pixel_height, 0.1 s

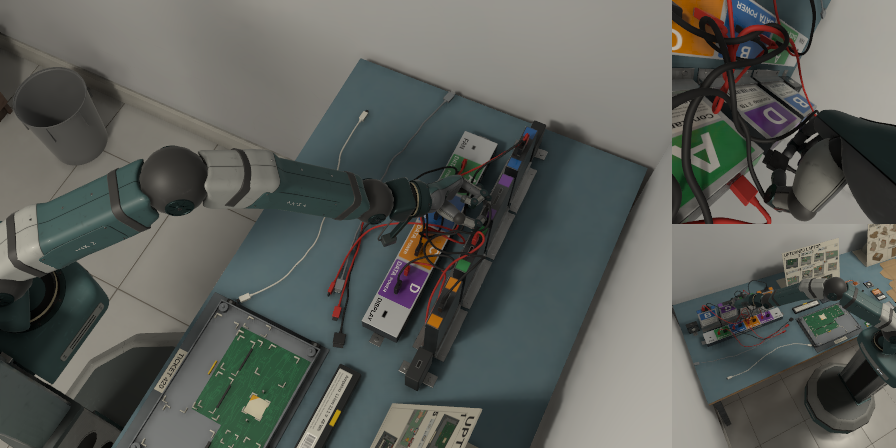R 188 1257 635, 87 29 -40, 34 24 91, 9, tips 18 30 107, 18 63 108, 6 45 63. Base. Camera 1431, -7 89 45, 100 7 0

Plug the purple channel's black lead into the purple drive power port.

R489215171500500500491t500506498i501494498m500500500 B500500500
